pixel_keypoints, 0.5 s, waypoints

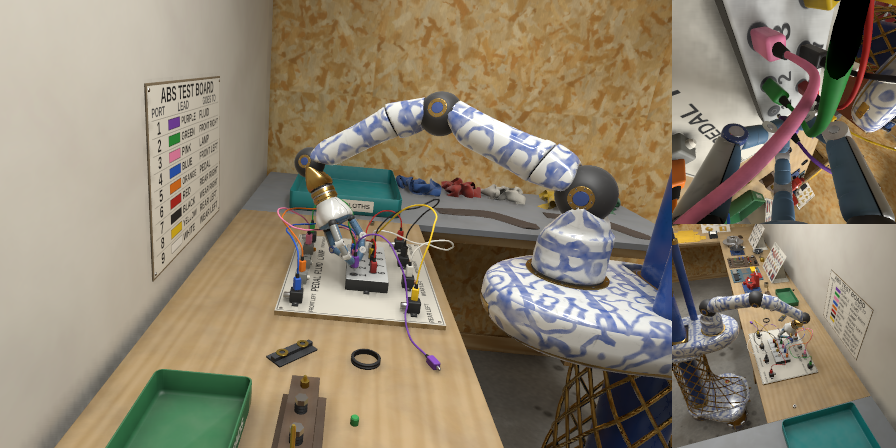R 38 80 1159, 40 91 -13, 63 -37 -68, 6, tips 0 -6 143, 13 4 145, -12 4 146. Base. Camera 516, 8 -95 -31

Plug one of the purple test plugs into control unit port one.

R494487502509559504518553499t500516490i472487480m528486479 B500500500
